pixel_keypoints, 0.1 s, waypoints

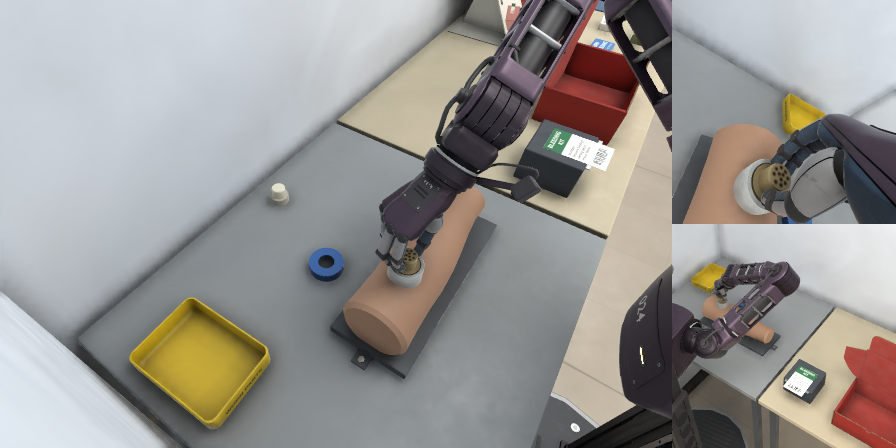R 95 42 550, 0 65 76, -85 40 -34, 20, tips 13 23 104, 20 55 105, 5 54 105, -8 34 54, -18 33 49. Camera 1368, 0 -65 -76

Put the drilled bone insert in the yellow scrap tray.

R586440481579533481564545490t501512497i499493498m500496498r500500499l501500499
